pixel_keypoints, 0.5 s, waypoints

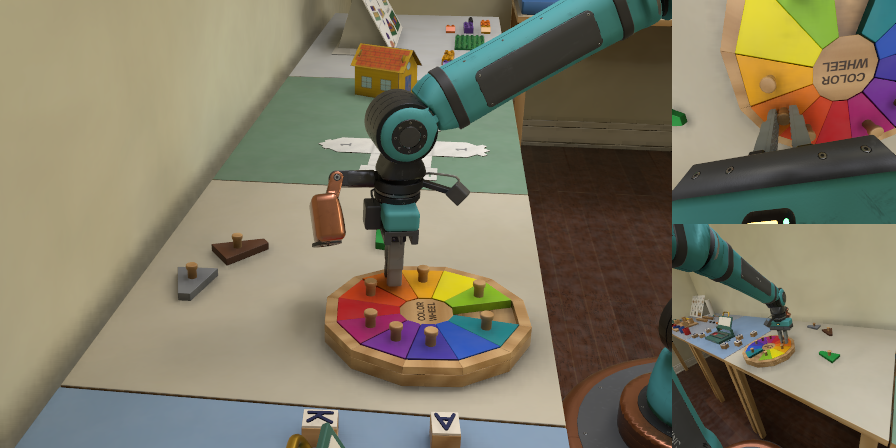R 82 71 1271, -2 90 43, 9 43 -90, 16. Camera 632, 0 -91 -41

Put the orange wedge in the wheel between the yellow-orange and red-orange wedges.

R558459504555569496556579507
